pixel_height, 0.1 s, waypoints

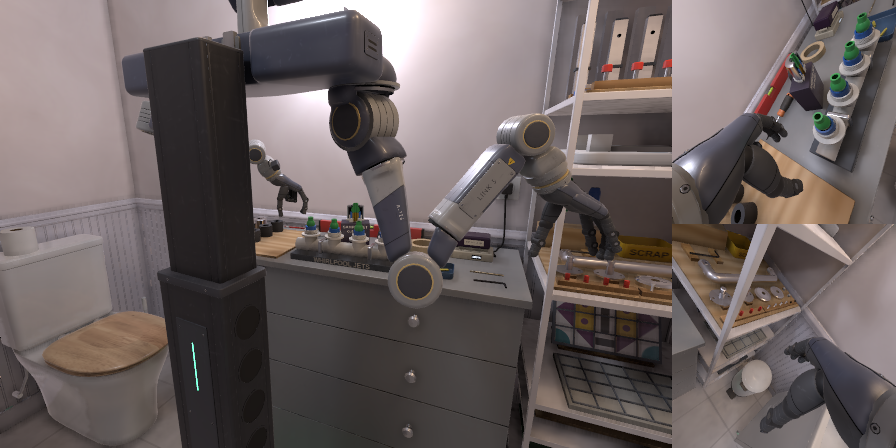R 424 200 603, -1 100 0, 100 1 2, 96, tips 15 -12 123, 21 106 124, 4 106 125, -13 107 122, -28 104 102. L -154 239 1171, 0 100 0, -86 0 -52, 69, tips 15 -5 125, 23 -89 125, 6 -89 125, -10 -41 63, -21 -39 59. Base. Camera 388, 0 24 97, 100 1 0

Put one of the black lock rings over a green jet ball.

R565250188 L285211145500493500500t500500500i501500501m500500500r500500501l500500501 B500500500
